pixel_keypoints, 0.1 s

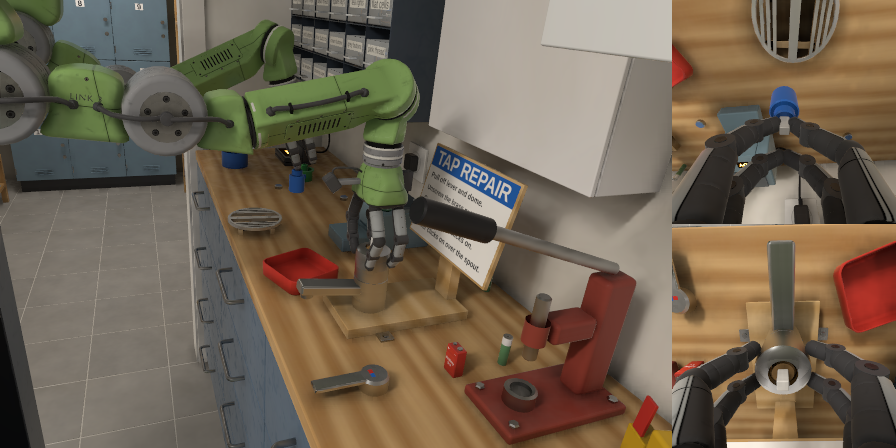R 60 45 831, -6 92 39, -35 -38 86, 43, tips 19 -30 147, 18 29 146, -18 30 146, -18 -31 147. L -71 -140 1139, 23 87 44, -22 -39 89, 4, tips 18 10 147, 18 -10 146, -18 -5 145, -18 5 145. Base. Camera 477, 6 -92 -39

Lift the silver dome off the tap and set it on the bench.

R543435500541548512530532489t499538482i500450472m500450472r500551471 L453326500466402497468405503t500479489i500533479m500527483r500473483 B500500500
